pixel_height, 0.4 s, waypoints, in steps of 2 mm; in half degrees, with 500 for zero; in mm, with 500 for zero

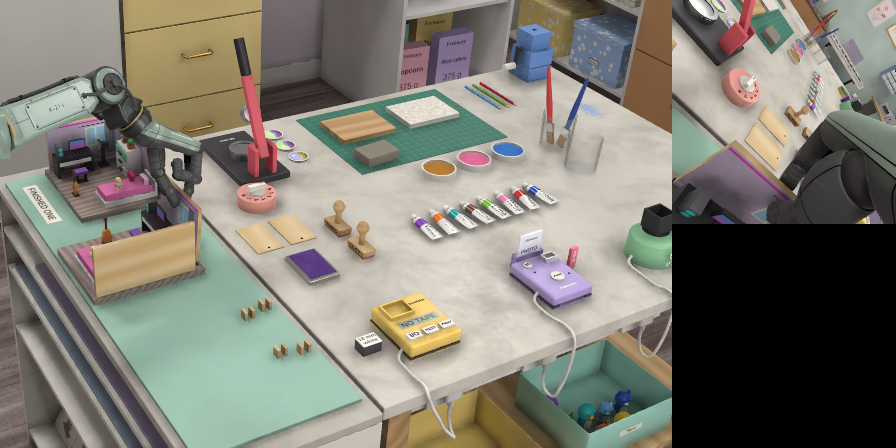R -237 1066 1786, 15 95 -26, 89 -2 46, 0, tips 19 44 148, 22 67 151, 8 53 77, -13 51 67. Camera 1951, 3 53 85, 100 -5 0

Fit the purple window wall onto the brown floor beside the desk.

R180197442500500500501t502507498i501492497m500501499r499501500
